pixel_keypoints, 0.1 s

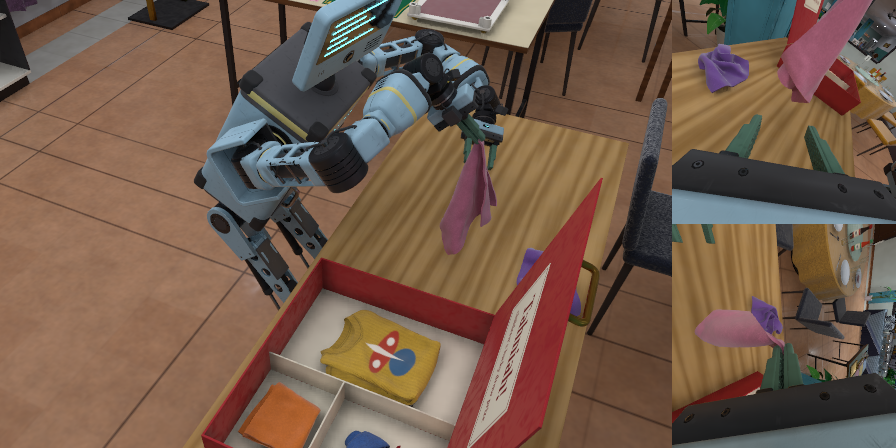R 334 -204 1493, 68 64 36, 70 -41 -59, 3. L 404 -176 1802, -20 90 -38, -96 -26 -11, 61. Base. Camera 2056, 0 -74 -67

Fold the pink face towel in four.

R608318496634374501645364499 L645353500627399497652413503 B500500500
